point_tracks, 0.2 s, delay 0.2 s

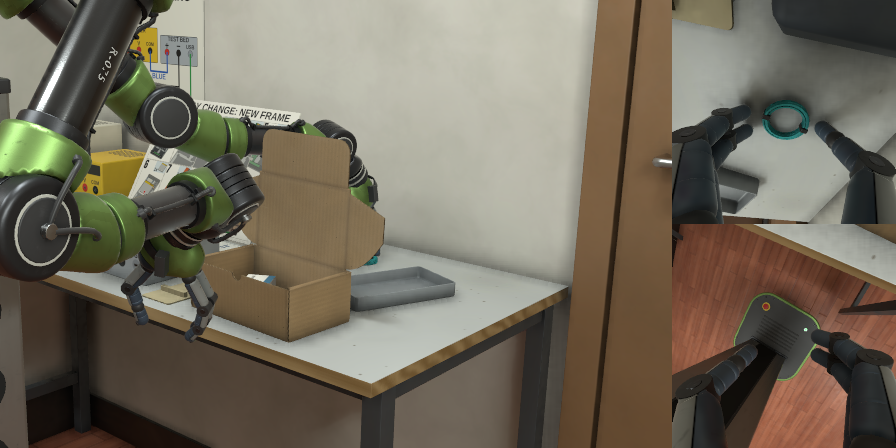R -236 137 1286, -13 87 48, 97 20 -11, 58, tips 0 -38 145, 12 37 147, -12 37 147. L 55 57 1787, 11 98 15, 56 -18 81, 68, tips 0 43 146, 12 -43 147, -12 -42 147. Base. Camera 494, 3 -97 -24
0: (170.6, 247.3, 1.228)
1: (140.9, 314.4, 1.290)
2: (193.7, 326.2, 1.282)
3: (0.000, -0.038, 0.145)
4: (0.012, 0.037, 0.147)
5: (-0.012, 0.037, 0.147)
10: (356.8, 191.5, 1.770)
11: (374.9, 247.6, 1.823)
12: (350.7, 256.9, 1.752)
13: (0.000, 0.043, 0.146)
14: (0.012, -0.043, 0.147)
15: (-0.012, -0.042, 0.147)
base: (0.000, 0.000, 0.000)

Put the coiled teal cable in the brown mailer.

0: (170.7, 247.3, 1.229)
1: (141.0, 314.3, 1.290)
2: (193.7, 326.2, 1.282)
10: (356.7, 191.8, 1.770)
11: (373.1, 248.5, 1.818)
12: (352.7, 256.4, 1.758)
13: (0.000, 0.035, 0.146)
14: (0.012, -0.037, 0.147)
15: (-0.012, -0.034, 0.147)
